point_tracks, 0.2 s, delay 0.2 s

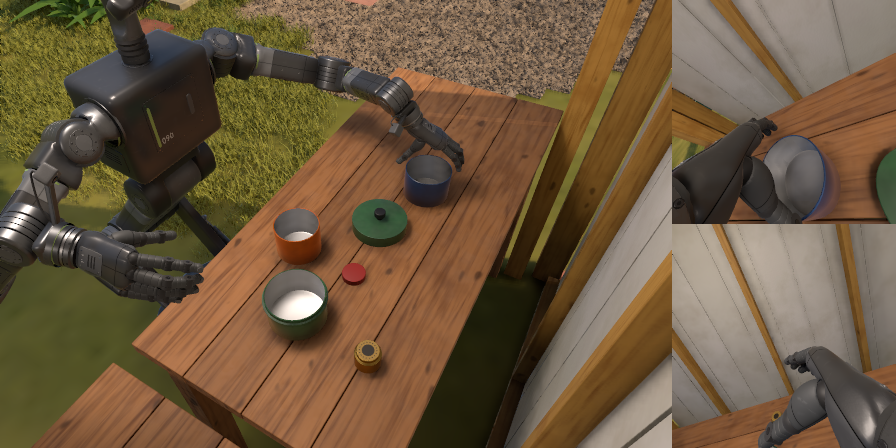R -235 44 723, 79 -2 61, 56 43 -71, 96, tips 15 -12 123, 21 106 124, 4 106 125, -13 107 122, -28 104 102. L 248 -153 1277, 3 68 73, -98 -14 17, 96, tips 15 32 111, 21 -125 112, 4 -125 113, -13 -126 109, -30 -121 88. Base. Camera 1792, -3 -68 -73
0: (92.9, 256.5, 0.650)
1: (168.3, 234.8, 0.765)
2: (193.3, 271.1, 0.682)
3: (0.015, -0.012, 0.123)
4: (0.021, 0.106, 0.124)
5: (0.004, 0.106, 0.125)
6: (-0.013, 0.107, 0.122)
7: (-0.028, 0.104, 0.102)
10: (432.9, 128.6, 1.189)
11: (406.0, 163.2, 1.287)
12: (449.8, 168.2, 1.267)
13: (0.015, 0.032, 0.111)
14: (0.021, -0.125, 0.112)
15: (0.004, -0.125, 0.113)
16: (-0.013, -0.126, 0.109)
17: (-0.030, -0.121, 0.088)
base: (0.000, 0.000, 0.000)

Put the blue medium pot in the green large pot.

0: (92.9, 256.3, 0.650)
1: (168.4, 234.8, 0.765)
2: (193.3, 270.9, 0.682)
10: (432.7, 133.8, 1.203)
11: (406.2, 167.5, 1.301)
12: (449.4, 172.8, 1.280)
13: (0.015, 0.031, 0.111)
17: (-0.030, -0.122, 0.088)
